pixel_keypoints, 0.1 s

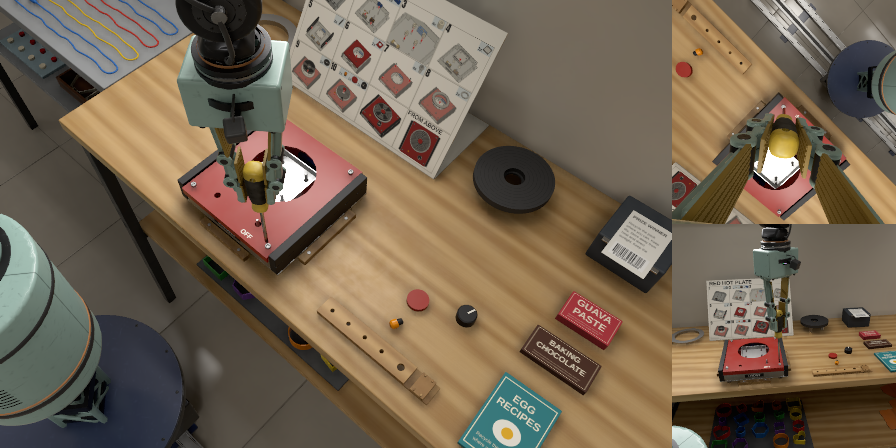R -117 -57 893, 0 55 84, -100 -8 5, 30. Base. Camera 947, 0 -55 -84

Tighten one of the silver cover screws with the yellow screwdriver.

R409359500433437504407445495 B500500500
